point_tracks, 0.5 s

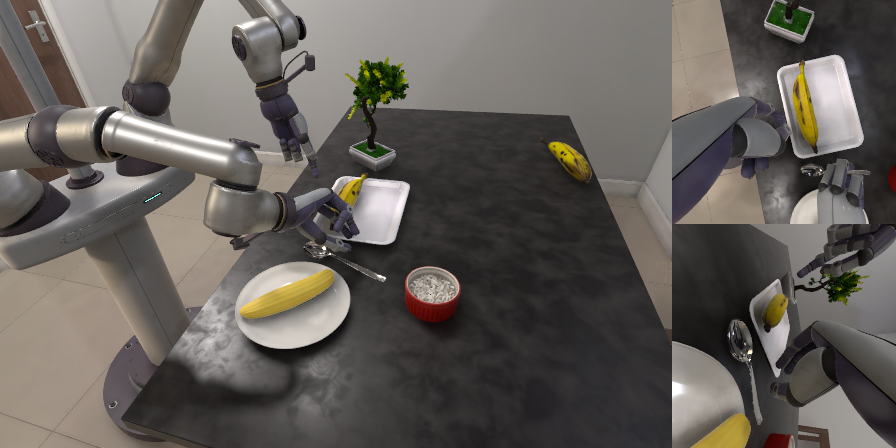R 20 28 746, 73 58 36, 23 -70 67, 22, tips 17 32 137, 24 71 138, 6 71 138, -11 31 88. L -65 -119 806, 25 96 -14, -10 -12 -99, 0, tips 36 -86 104, 29 -124 133, 6 -27 83, -11 -25 77. Camera 523, -6 -80 -59
0: (298.0, 199.8, 0.702)
1: (343.3, 245.6, 0.732)
2: (347.8, 229.8, 0.760)
3: (0.017, 0.032, 0.137)
4: (0.024, 0.071, 0.138)
5: (0.006, 0.071, 0.138)
6: (-0.011, 0.031, 0.088)
10: (289.8, 112.9, 0.823)
11: (302.7, 164.6, 0.796)
12: (304.5, 167.1, 0.816)
13: (0.036, -0.086, 0.104)
14: (0.029, -0.124, 0.133)
15: (0.006, -0.027, 0.083)
16: (-0.011, -0.025, 0.077)

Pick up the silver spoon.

0: (298.2, 203.1, 0.709)
1: (344.1, 247.7, 0.737)
2: (347.8, 232.4, 0.767)
3: (0.017, 0.033, 0.137)
5: (0.005, 0.071, 0.138)
10: (289.9, 112.9, 0.823)
11: (302.7, 164.6, 0.796)
12: (304.5, 167.1, 0.816)
13: (0.036, -0.086, 0.105)
14: (0.030, -0.124, 0.133)
15: (0.005, -0.027, 0.084)
